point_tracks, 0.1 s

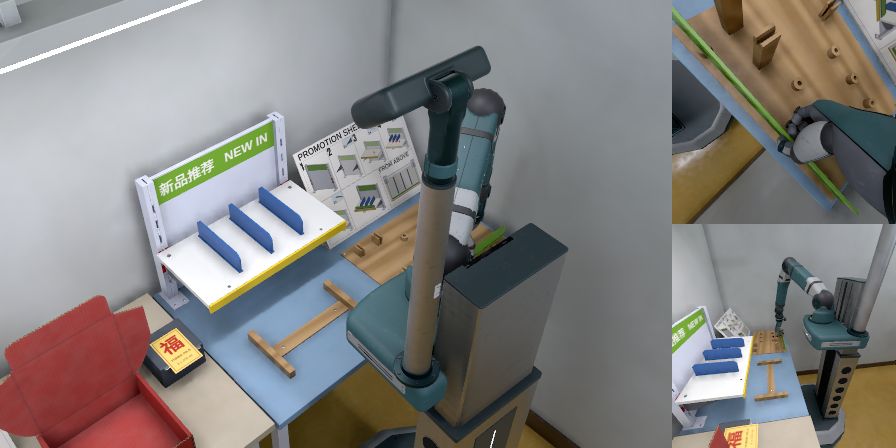R 382 103 2012, 45 86 24, -60 9 80, 0, tips 19 58 115, 23 61 91, 5 63 96. Base. Camera 1466, 0 -74 -68
0: (453.7, 223.1, 1.983)
1: (474.2, 259.6, 2.004)
2: (468.8, 260.0, 2.020)
3: (0.019, 0.058, 0.115)
4: (0.023, 0.061, 0.091)
5: (0.005, 0.063, 0.096)
base: (0.000, 0.000, 0.000)

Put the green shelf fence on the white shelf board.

0: (453.4, 222.6, 1.983)
1: (473.8, 259.1, 2.005)
2: (468.4, 259.5, 2.020)
3: (0.020, 0.065, 0.110)
4: (0.023, 0.060, 0.092)
5: (0.005, 0.062, 0.096)
